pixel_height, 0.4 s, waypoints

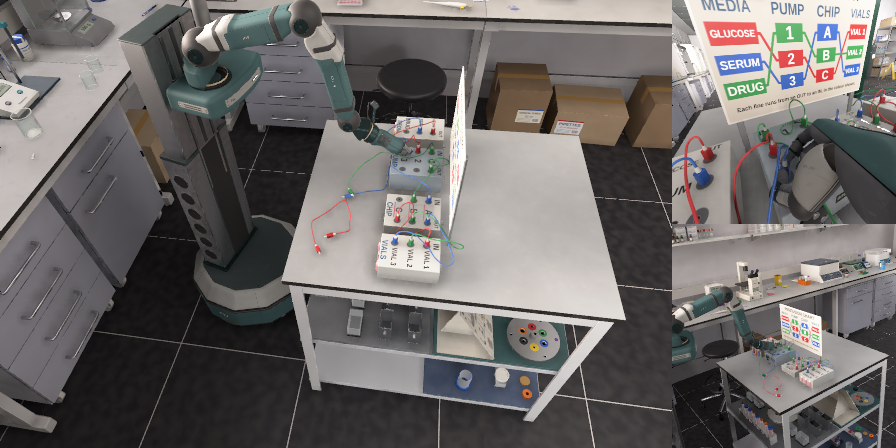R 194 1089 1265, 57 69 44, 61 0 -80, 1, tips 17 35 107, 18 57 109, 7 44 63. Base. Camera 1173, -4 76 65, 100 5 0

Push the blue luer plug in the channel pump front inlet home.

R405147087500500500499t503516490i504483488m500500500 B500500500
